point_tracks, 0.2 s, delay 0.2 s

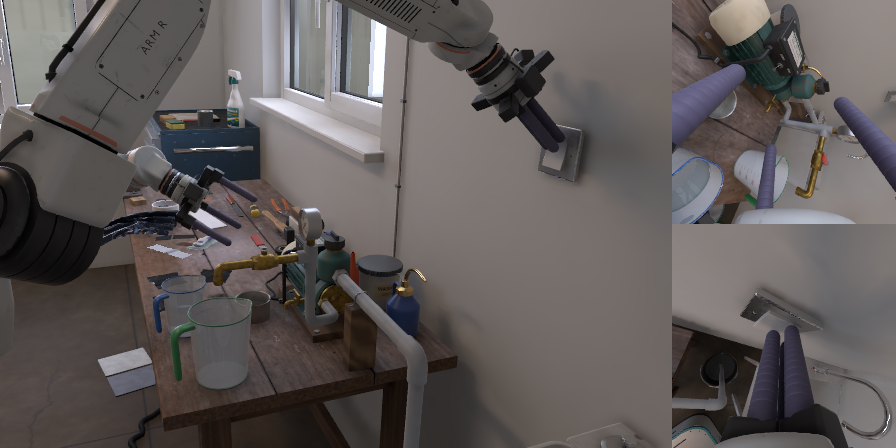R 352 -134 929, 69 65 30, 71 -68 -16, 9. L -225 -6 1319, 85 50 14, 52 -80 -29, 116. Camera 1425, 3 -95 -32
0: (506.9, 87.2, 0.893)
1: (544.4, 147.1, 0.931)
2: (558.1, 134.6, 0.927)
10: (191.4, 194.0, 1.302)
11: (251.7, 196.6, 1.299)
12: (223.9, 243.8, 1.339)

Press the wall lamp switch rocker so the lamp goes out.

0: (483.7, 68.5, 0.874)
1: (515.9, 136.9, 0.915)
2: (544.2, 110.6, 0.906)
10: (191.8, 194.2, 1.302)
11: (252.1, 196.7, 1.299)
12: (224.3, 244.0, 1.339)
